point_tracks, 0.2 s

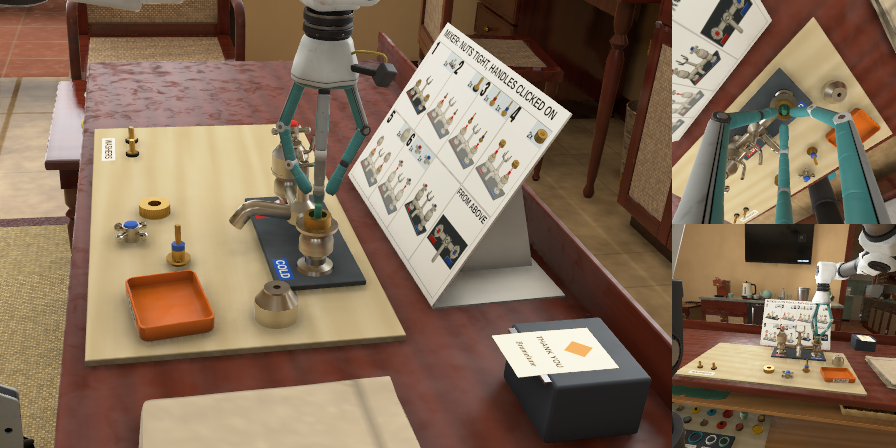R -22 -46 1163, -6 89 45, -87 18 -46, 21, tips 0 -17 200, 15 8 199, -15 8 199. Base. Camera 626, 6 -89 -45
0: (322.9, 99.3, 1.109)
1: (331.8, 185.1, 1.173)
2: (303.8, 190.2, 1.154)
3: (0.000, -0.017, 0.200)
4: (0.015, 0.008, 0.199)
5: (-0.015, 0.008, 0.199)
base: (0.000, 0.000, 0.000)

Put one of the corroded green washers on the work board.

0: (322.5, 102.6, 1.110)
1: (331.6, 188.1, 1.174)
2: (303.6, 193.3, 1.155)
3: (0.000, -0.016, 0.199)
4: (0.015, 0.009, 0.199)
